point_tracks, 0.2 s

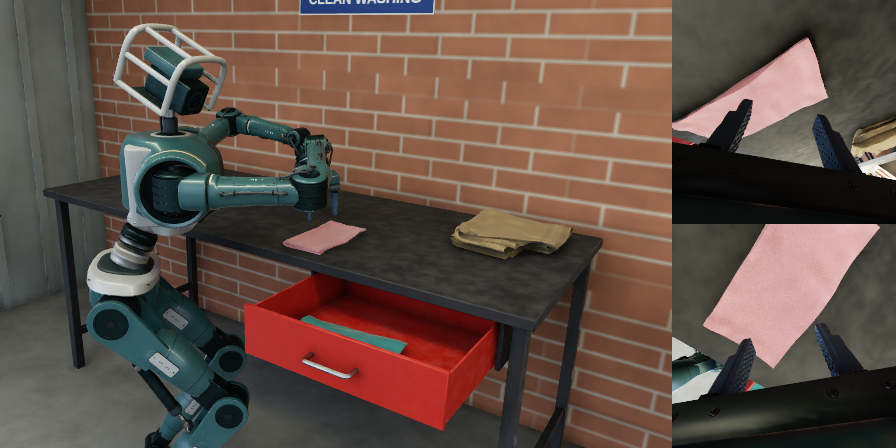R -41 -32 1744, 7 88 47, 95 -20 23, 68. L -43 -83 1906, 37 93 0, 91 -36 20, 68. Base. Camera 1377, 3 -96 -29
0: (317.6, 174.5, 1.687)
1: (306.7, 214.9, 1.734)
2: (335.3, 209.1, 1.754)
10: (308.0, 162.4, 1.906)
11: (334.1, 192.4, 1.915)
12: (309.1, 201.9, 1.897)
base: (0.000, 0.000, 0.000)

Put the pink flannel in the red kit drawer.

0: (323.6, 174.5, 1.696)
1: (311.3, 215.5, 1.734)
2: (338.3, 209.4, 1.766)
10: (306.6, 163.5, 1.899)
11: (332.5, 193.8, 1.913)
12: (308.5, 202.9, 1.882)
